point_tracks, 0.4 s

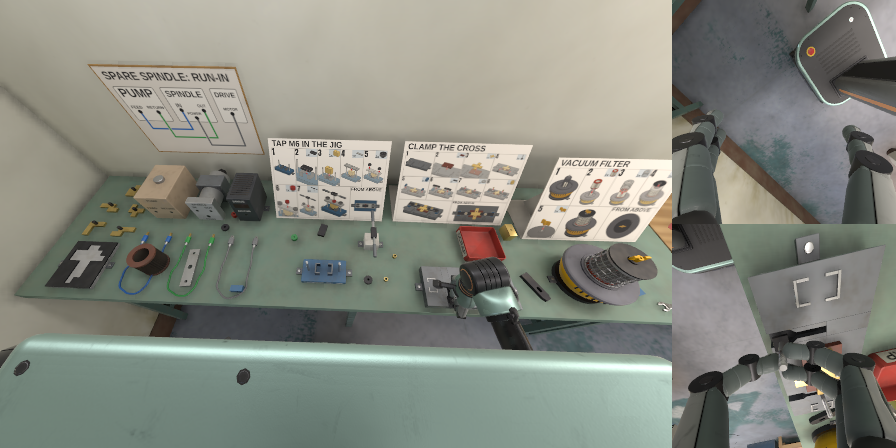R 363 225 674, 21 49 85, 19 -87 46, 0, tips 0 -11 130, 12 7 131, -12 5 130. L -328 420 654, 0 54 84, 75 56 -36, 126, tips 0 75 145, 12 -74 147, -12 -74 147. Base. Camera 1609, 0 -54 -84
0: (466.9, 287.9, 0.573)
1: (455.6, 301.0, 0.670)
2: (455.2, 294.2, 0.679)
3: (0.000, -0.011, 0.130)
4: (0.012, 0.007, 0.131)
5: (-0.012, 0.005, 0.130)
10: (202.0, 366.8, 0.553)
11: (237.3, 387.4, 0.627)
12: (209.0, 347.7, 0.680)
13: (0.000, 0.075, 0.145)
14: (0.012, -0.074, 0.147)
15: (-0.012, -0.074, 0.147)
base: (0.000, 0.000, 0.000)

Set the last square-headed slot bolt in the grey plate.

0: (464.5, 288.1, 0.575)
1: (453.6, 301.1, 0.672)
2: (453.3, 294.4, 0.681)
3: (0.000, -0.010, 0.129)
4: (0.012, 0.003, 0.128)
